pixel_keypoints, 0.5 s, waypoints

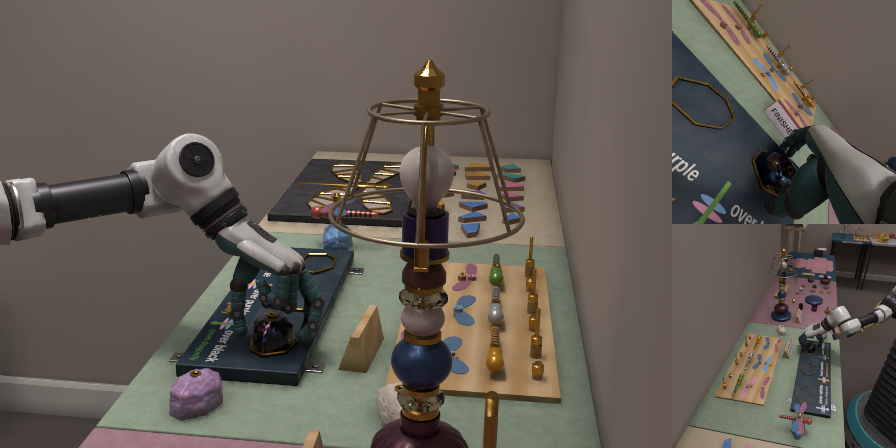R -78 128 1195, -2 99 12, 100 3 -8, 64, tips 15 7 124, 24 86 126, 6 86 126, -10 40 66, -21 39 59. Base. Camera 526, 0 -95 -30

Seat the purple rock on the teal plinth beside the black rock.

R419473456382617467453625457t500498500i500502500m500502500r500500500l500500500 B500500500
